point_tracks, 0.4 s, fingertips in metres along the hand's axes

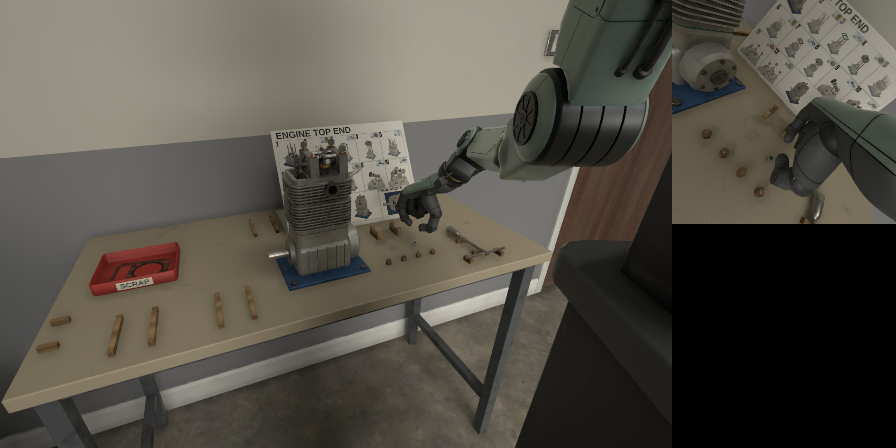R 208 11 888, 1 89 45, -60 -35 72, 12, tips 22 35 129, 23 78 131, 8 53 89, -13 49 79. Base. Camera 1218, -1 -90 -45
0: (419.6, 183.5, 0.834)
1: (419.8, 229.5, 0.877)
2: (410.4, 225.1, 0.899)
3 thumb: (0.022, 0.035, 0.129)
4 index: (0.023, 0.078, 0.131)
5 middle: (0.008, 0.053, 0.089)
6 ring: (-0.013, 0.049, 0.079)
base: (0.000, 0.000, 0.000)

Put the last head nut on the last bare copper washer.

0: (419.3, 186.0, 0.837)
1: (419.5, 231.8, 0.880)
2: (410.3, 227.3, 0.902)
4 index: (0.024, 0.079, 0.131)
